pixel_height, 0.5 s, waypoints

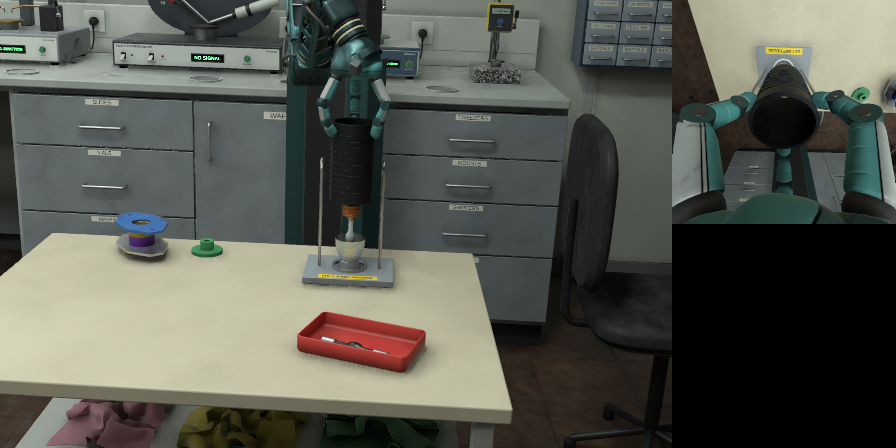R 43 312 1595, 0 100 0, -85 0 53, 73, tips 0 -44 152, 38 22 152, -40 23 152. Base. Camera 602, 1 30 95, 100 -3 0

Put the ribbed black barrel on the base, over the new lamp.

R352172203500500500485t500518495i477488493m524487493 B500500501
